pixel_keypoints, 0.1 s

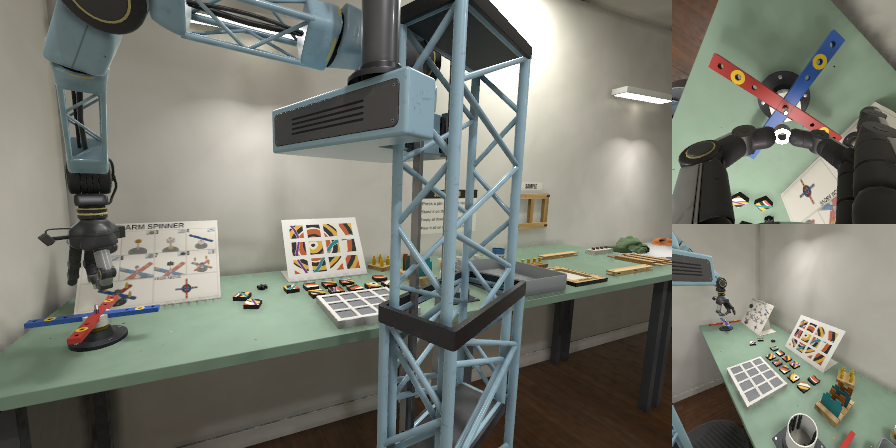R -608 160 781, -3 99 15, -80 -11 59, 14, tips 0 -22 157, 30 106 172, 0 15 159, -30 95 176. Base. Camera 392, 0 -99 -12

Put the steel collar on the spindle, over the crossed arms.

R255532497261602502257599491t500510496i500502499m500483491r500500500
